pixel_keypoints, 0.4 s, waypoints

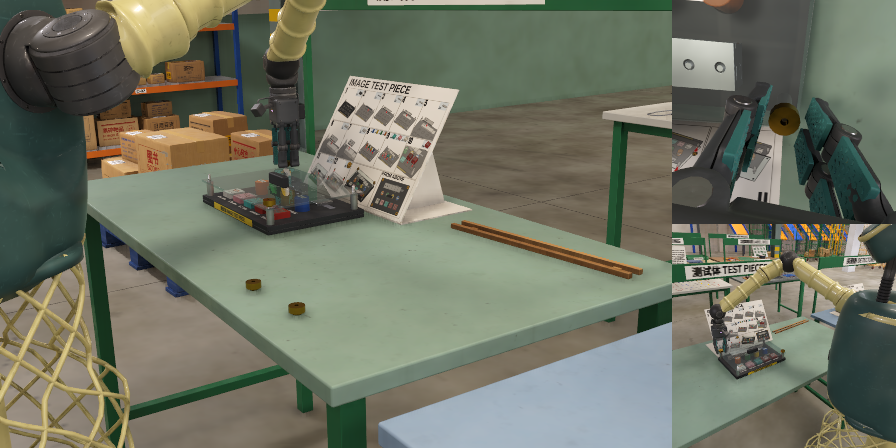R -122 -161 1982, 3 96 27, -33 -25 91, 33. Base. Camera 466, -3 -96 -27

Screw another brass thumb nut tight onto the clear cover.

R447328500452401509446401491 B500500500
